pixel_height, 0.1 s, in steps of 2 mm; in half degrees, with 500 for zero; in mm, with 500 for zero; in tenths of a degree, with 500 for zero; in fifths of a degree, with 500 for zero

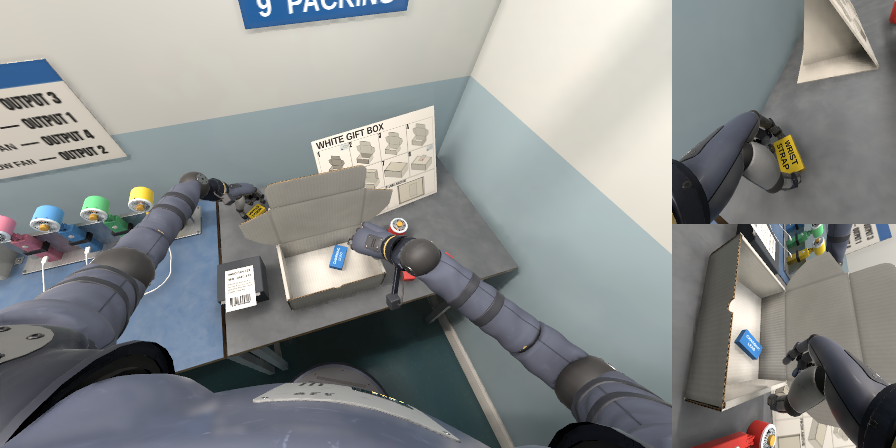R 84 620 346, 14 85 50, -94 -4 34, 34, tips 15 13 124, 15 80 125, 6 43 74, -10 40 64, -21 39 59. L -270 708 530, 17 98 -11, -56 1 -83, 36, tips 15 -10 124, 15 -79 125, 6 -44 72, -10 -40 63, -21 -39 57. Base. Head 9 56. Camera 1549, 0 83 56, 100 0 0

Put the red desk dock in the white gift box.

R387247465500508500501t500499500i500499500m500500500r500500501l501500501 L247207441503495500485t502472495i503527494m500500498r500500497l501499499 B500500500 E499500
